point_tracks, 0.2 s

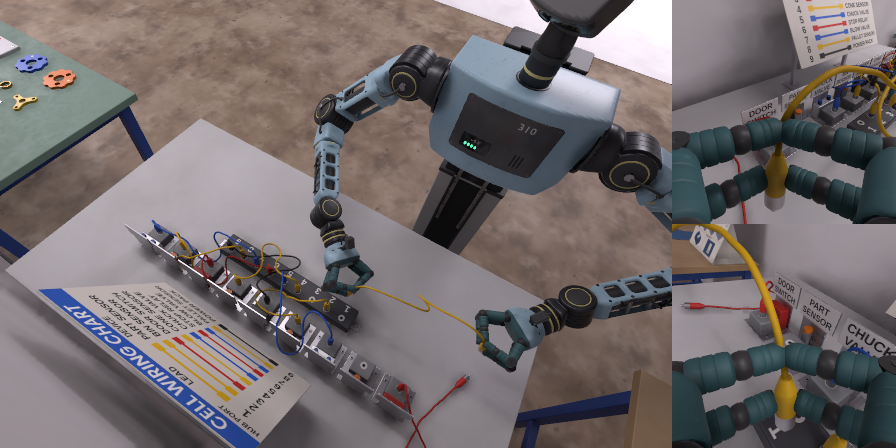R 44 173 852, 32 91 -28, -90 20 -39, 0, tips 19 -5 107, 19 7 108, -19 13 108, -19 -11 107. L 286 249 732, -93 36 -2, -32 -81 49, 0, tips 19 5 107, 19 -7 109, -19 -17 107, -19 7 108. Base. Camera 930, 6 -54 -84
0: (337.4, 249.0, 0.885)
1: (357.3, 294.8, 0.856)
2: (349.9, 297.1, 0.848)
3: (0.019, -0.005, 0.107)
4: (0.019, 0.007, 0.108)
5: (-0.019, 0.013, 0.108)
6: (-0.019, -0.011, 0.107)
10: (529.3, 323.7, 0.735)
11: (472.6, 340.3, 0.737)
12: (477.6, 349.9, 0.727)
13: (0.019, 0.005, 0.107)
14: (0.019, -0.007, 0.109)
15: (-0.019, -0.017, 0.107)
16: (-0.019, 0.007, 0.108)
base: (0.000, 0.000, 0.000)

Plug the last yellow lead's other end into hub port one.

0: (345.3, 251.2, 0.904)
1: (354.4, 298.8, 0.861)
2: (345.9, 299.3, 0.858)
3: (0.019, 0.004, 0.101)
4: (0.019, -0.007, 0.096)
5: (-0.019, -0.003, 0.096)
6: (-0.019, 0.003, 0.096)
10: (521.5, 316.6, 0.740)
11: (472.6, 344.7, 0.723)
12: (479.4, 353.6, 0.715)
13: (0.019, -0.004, 0.100)
14: (0.019, 0.007, 0.096)
15: (-0.019, -0.002, 0.098)
16: (-0.019, -0.008, 0.096)
